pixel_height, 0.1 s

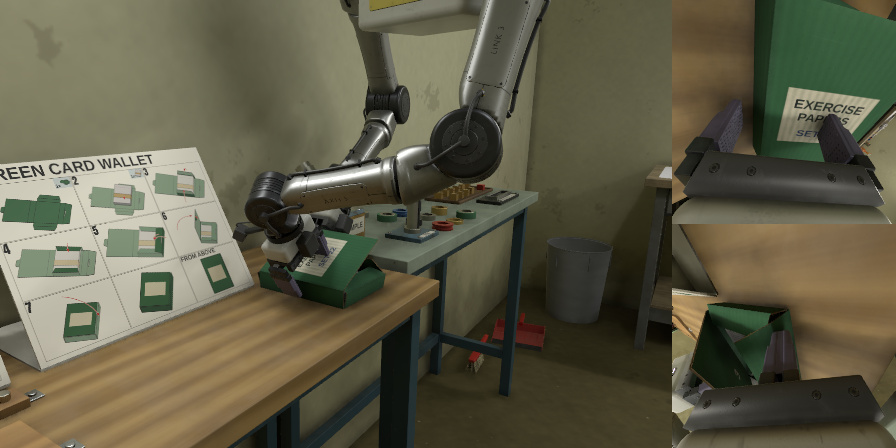R -34 326 1114, -31 83 -45, 47 55 69, 0. L -54 309 957, 31 83 46, 47 -55 69, 93. Base. Camera 363, 0 23 97, 100 -1 0

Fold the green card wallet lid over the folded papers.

R318254035501500499500 L309265056490500507501 B500500500
